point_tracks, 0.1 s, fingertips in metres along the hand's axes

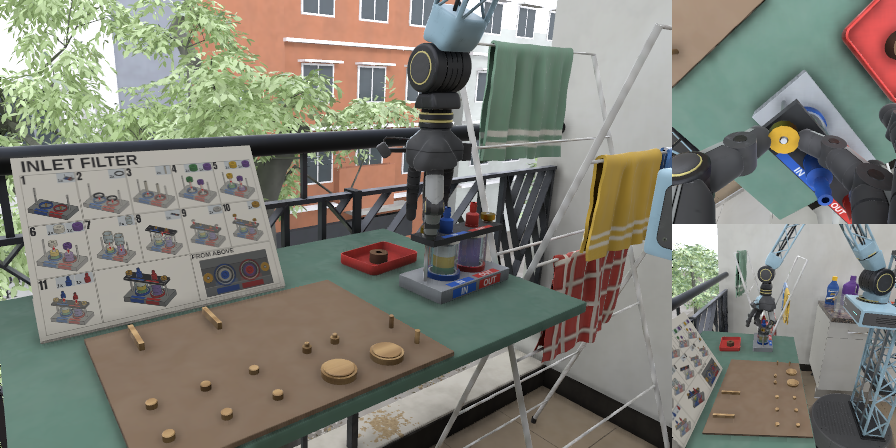R 175 0 924, -1 96 27, 10 -27 96, 21, tips 0 -24 175, 30 95 176, 0 21 177, -30 94 176. Base. Camera 386, 2 -96 -27
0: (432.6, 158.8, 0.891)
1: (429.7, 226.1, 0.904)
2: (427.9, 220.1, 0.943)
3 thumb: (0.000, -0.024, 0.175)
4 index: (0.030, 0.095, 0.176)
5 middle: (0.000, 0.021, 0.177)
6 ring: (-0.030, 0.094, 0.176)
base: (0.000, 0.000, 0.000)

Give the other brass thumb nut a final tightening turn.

0: (432.3, 158.9, 0.892)
1: (429.4, 226.2, 0.903)
2: (427.8, 220.2, 0.944)
4 index: (0.030, 0.096, 0.176)
5 middle: (0.000, 0.022, 0.177)
